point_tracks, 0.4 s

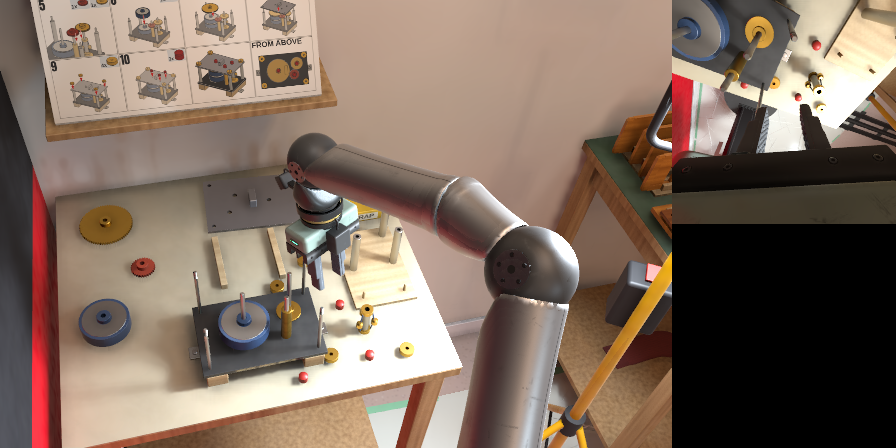R -13 80 1168, 8 76 64, 71 -49 50, 34. Base. Camera 1100, 6 -66 -74
0: (320.2, 215.6, 1.091)
1: (314.7, 282.2, 1.155)
2: (339.1, 264.3, 1.182)
base: (0.000, 0.000, 0.000)

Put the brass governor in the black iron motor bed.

0: (374.0, 239.3, 1.129)
1: (356.9, 295.5, 1.204)
2: (379.4, 278.0, 1.231)
